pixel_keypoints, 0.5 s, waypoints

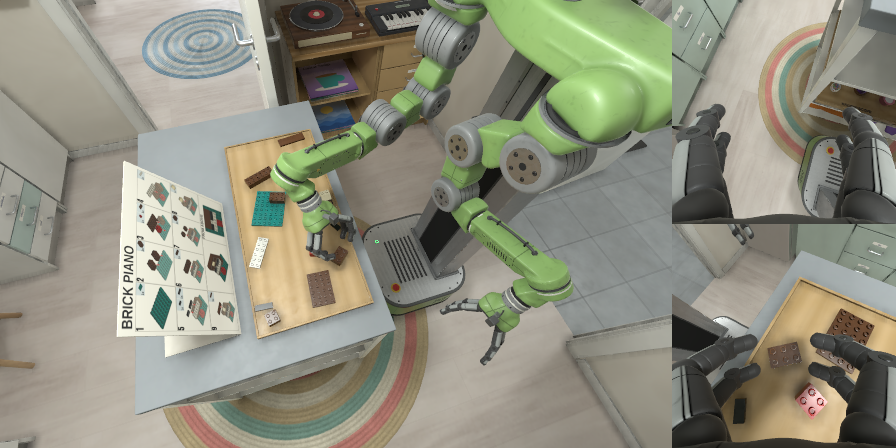R 8 66 833, 46 75 48, -68 64 -35, 53, tips 18 -35 135, 18 35 134, -18 35 135, -18 -35 135. L 350 289 807, -46 67 58, -55 -73 41, 126, tips 18 74 147, 18 -74 147, -18 -74 147, -18 74 147. Base. Camera 835, 1 -48 -88

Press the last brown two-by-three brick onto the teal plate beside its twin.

R484499500514529506502556505i500500500m500500500r500500500 L663626500610625500649696500 B500500500
